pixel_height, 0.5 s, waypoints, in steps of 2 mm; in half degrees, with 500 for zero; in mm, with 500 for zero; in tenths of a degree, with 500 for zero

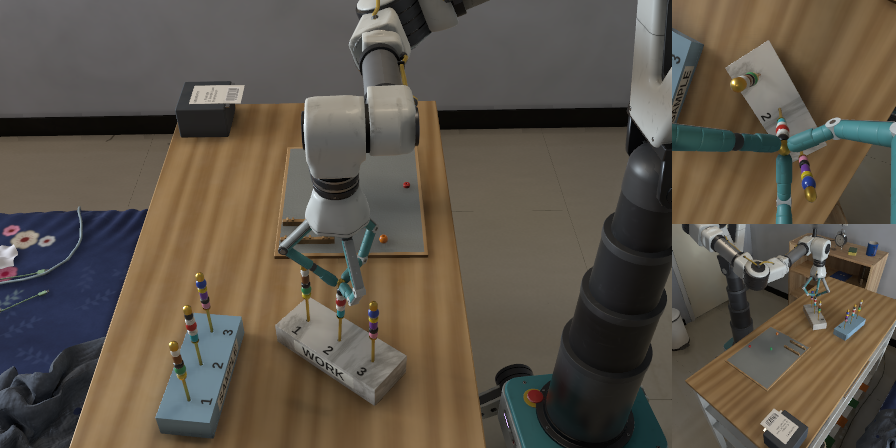R -20 789 734, 1 100 0, 99 -1 -17, 8, tips 0 -10 167, 9 5 166, -10 6 167. Base. Camera 1729, -2 66 75, 100 4 0

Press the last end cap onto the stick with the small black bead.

R337297468500500500492t500503498i496499498m504497498
